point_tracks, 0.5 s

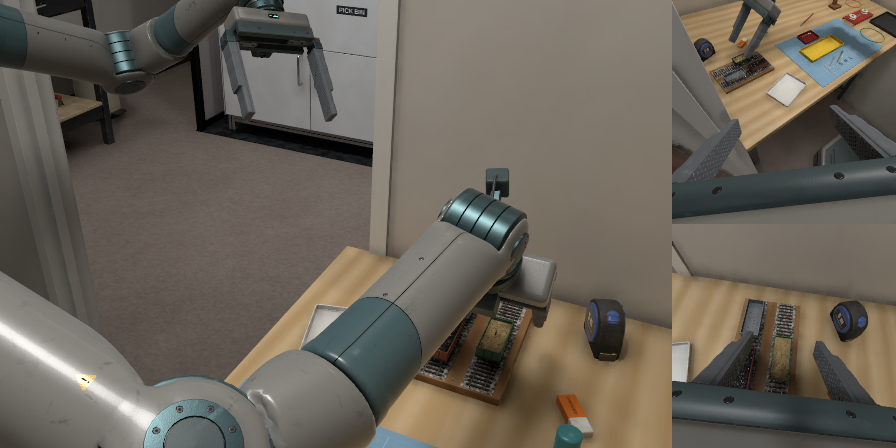R 208 103 860, 29 36 89, 90 23 -38, 88. L -69 -170 1020, 25 92 -29, -84 7 -53, 128. Camera 595, 1 -87 -49
0: (491.8, 276.8, 0.754)
1: (458.3, 293.0, 0.881)
2: (542.4, 316.0, 0.840)
10: (271.2, 41.9, 1.054)
11: (244.0, 108.5, 0.981)
12: (330.9, 110.7, 1.059)

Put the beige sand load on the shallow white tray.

0: (489.1, 297.9, 0.767)
1: (485.7, 319.1, 0.879)
2: (508.0, 325.3, 0.868)
10: (271.2, 41.9, 1.054)
11: (244.1, 108.6, 0.981)
12: (331.0, 110.7, 1.059)
